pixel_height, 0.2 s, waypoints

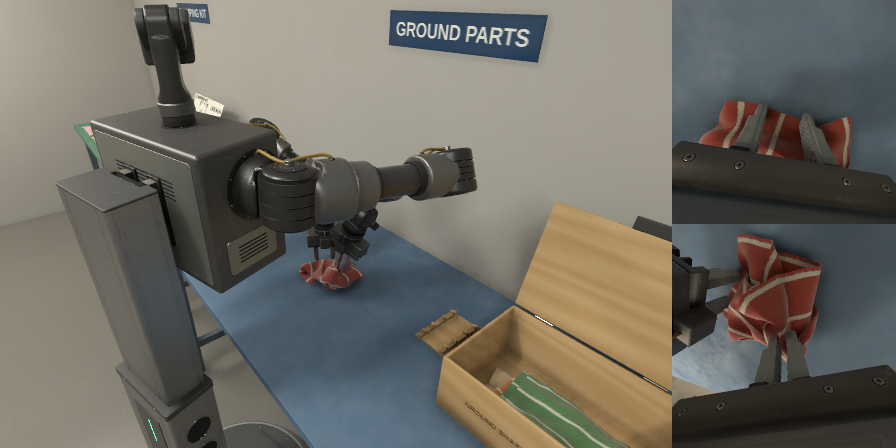R 3 712 1012, -26 94 21, 74 34 -58, 8. L -48 788 1133, 0 100 0, 99 0 13, 41. Base. Camera 803, -1 49 87, 100 1 0

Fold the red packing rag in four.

R339262091500500500498 L324261012500500500495 B500500500
